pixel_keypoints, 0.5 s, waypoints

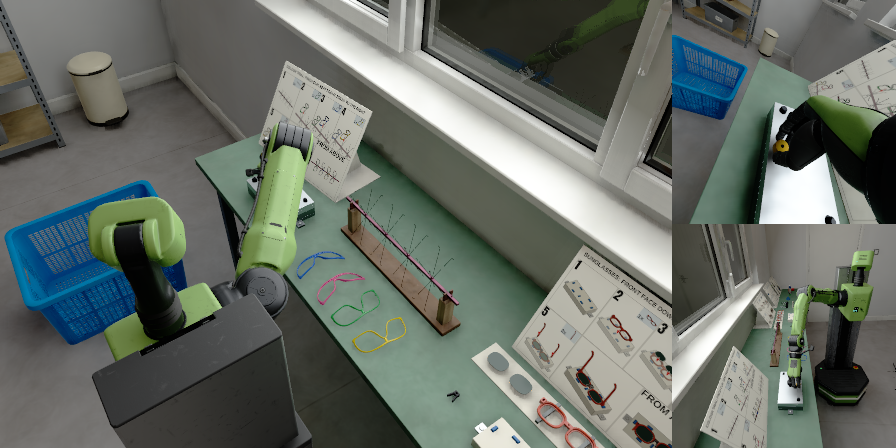R -206 -95 1673, -6 74 67, -31 -65 69, 17, tips 16 30 124, 24 62 125, 6 62 125, -10 43 56. Base. Camera 1151, -3 -72 -69

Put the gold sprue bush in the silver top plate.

R429402501433461496428443505t500491500i500511500m501514500r500499505 B500500500
